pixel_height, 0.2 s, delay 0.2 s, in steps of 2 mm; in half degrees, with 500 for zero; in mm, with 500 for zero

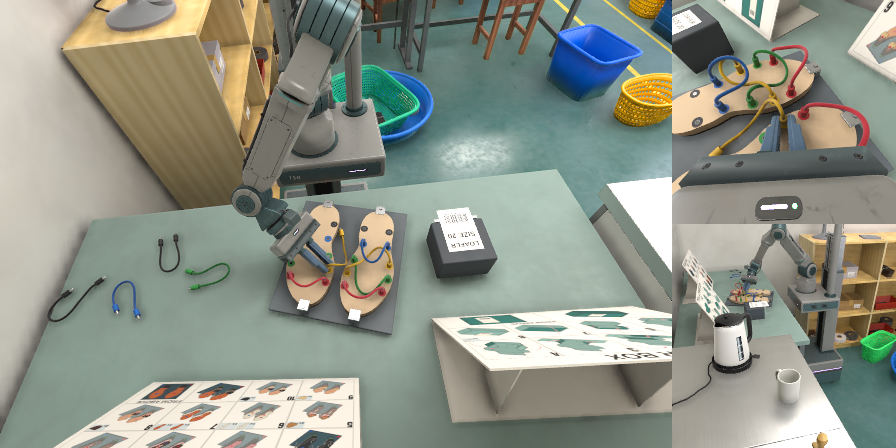R -76 668 350, 64 65 -41, -55 0 -84, 10. Camera 1516, -6 82 57, 100 8 0

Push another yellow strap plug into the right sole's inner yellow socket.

R325267416501500501490
